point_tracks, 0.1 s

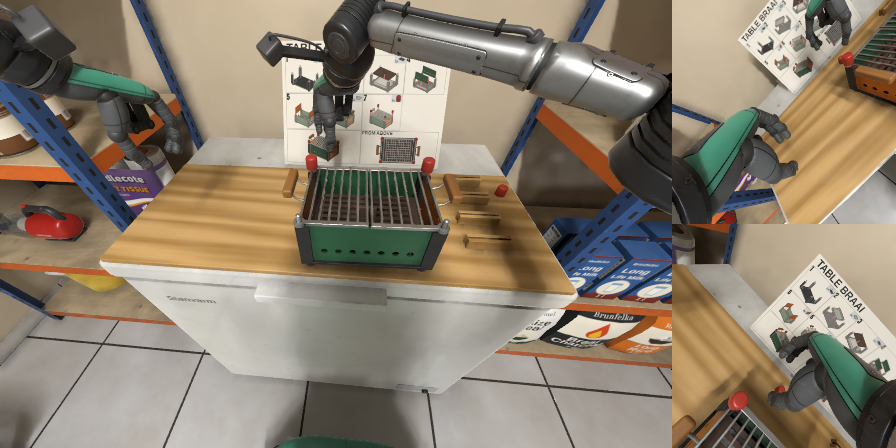R -19 -177 508, -2 67 74, -21 -73 65, 56, tips 14 11 124, 24 82 126, 7 82 126, -10 41 66, -21 39 59. L -282 -113 403, 2 70 71, -35 67 -65, 36, tips 15 -21 125, 24 -72 125, 6 -73 126, -10 -40 66, -22 -39 60. Base. Head 5 36. Camera 400, -2 -69 -72
0: (325.1, 67.3, 0.419)
1: (329.1, 144.7, 0.483)
2: (322.0, 125.8, 0.533)
3: (0.014, 0.011, 0.124)
4: (0.024, 0.082, 0.126)
5: (0.007, 0.082, 0.126)
6: (-0.010, 0.041, 0.066)
7: (-0.021, 0.039, 0.059)
10: (108.6, 65.4, 0.318)
11: (142.8, 160.9, 0.385)
12: (171.6, 143.5, 0.422)
13: (0.015, -0.021, 0.125)
14: (0.024, -0.072, 0.125)
15: (0.006, -0.073, 0.126)
16: (-0.010, -0.040, 0.066)
17: (-0.022, -0.039, 0.060)
base: (0.000, 0.000, 0.000)
head: (0.094, 0.626)

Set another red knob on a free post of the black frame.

0: (330.6, 67.9, 0.425)
1: (334.5, 144.2, 0.489)
2: (326.8, 125.8, 0.538)
3: (0.015, 0.012, 0.125)
7: (-0.022, 0.039, 0.058)
10: (107.4, 65.9, 0.317)
11: (142.1, 161.3, 0.384)
12: (170.8, 144.0, 0.421)
16: (-0.010, -0.040, 0.065)
17: (-0.021, -0.039, 0.060)
